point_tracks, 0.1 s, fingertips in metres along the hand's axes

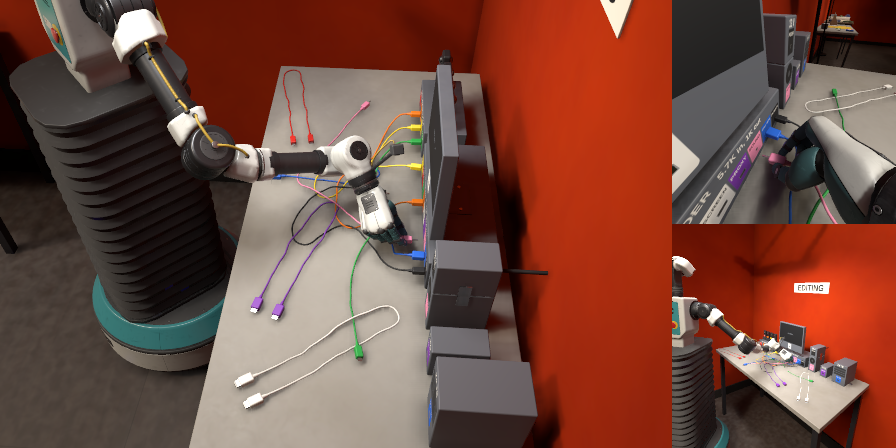R 151 30 1407, 56 58 59, -4 73 -68, 3, tips 17 34 124, 16 60 125, 7 45 63, -10 43 56, -22 41 51. Base. Camera 1089, 0 -68 -73
0: (374.0, 204.5, 1.336)
1: (401.5, 232.2, 1.415)
2: (401.8, 239.9, 1.399)
3 thumb: (0.017, 0.034, 0.124)
4 index: (0.016, 0.060, 0.125)
5 middle: (0.007, 0.045, 0.063)
6 ring: (-0.010, 0.043, 0.056)
7 little: (-0.022, 0.041, 0.051)
base: (0.000, 0.000, 0.000)

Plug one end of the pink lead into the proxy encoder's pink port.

0: (374.9, 204.6, 1.334)
1: (402.6, 233.4, 1.411)
2: (402.6, 240.0, 1.397)
3 thumb: (0.017, 0.040, 0.122)
4 index: (0.017, 0.054, 0.123)
5 middle: (0.007, 0.045, 0.064)
7 little: (-0.021, 0.040, 0.052)
